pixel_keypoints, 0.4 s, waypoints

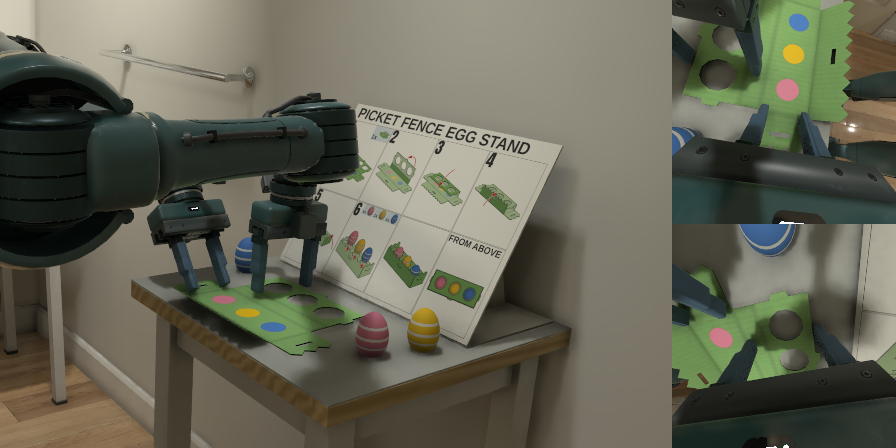R -81 86 1232, -12 97 21, 75 -5 66, 80. L -191 84 1217, 33 91 -25, -77 11 -63, 43. Base. Camera 421, 8 -96 -25

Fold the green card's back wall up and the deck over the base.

R452469499417590499469581499 L349480501351594500390584502 B500500500
